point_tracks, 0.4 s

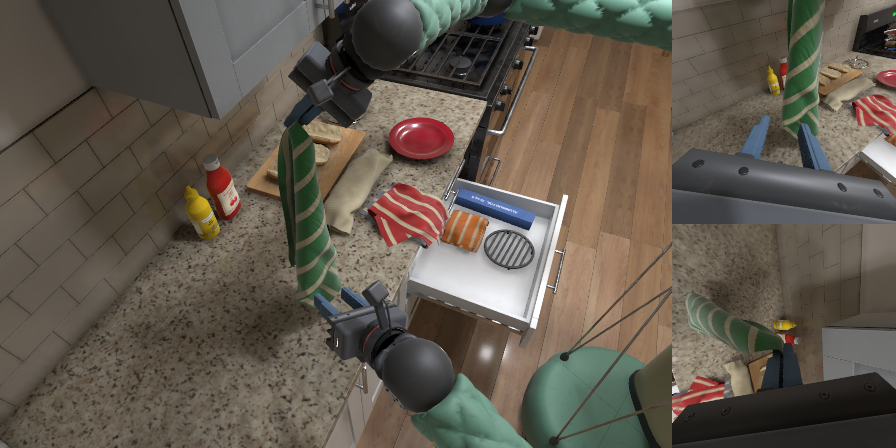R -65 -162 686, -62 37 69, -74 -58 -35, 2. L -4 122 710, -51 -32 80, 86 -13 49, 40. Base. Camera 1366, -8 -64 -76
0: (341.4, 74.8, 0.602)
1: (298.9, 125.1, 0.690)
2: (288.2, 116.0, 0.682)
10: (375.7, 336.4, 0.613)
11: (348.4, 294.0, 0.725)
12: (316.6, 302.0, 0.695)
base: (0.000, 0.000, 0.000)

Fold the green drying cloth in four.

0: (339.5, 69.8, 0.598)
1: (298.3, 121.7, 0.686)
2: (288.1, 113.7, 0.679)
10: (392.2, 347.3, 0.671)
11: (364.6, 294.3, 0.769)
12: (335.5, 309.2, 0.747)
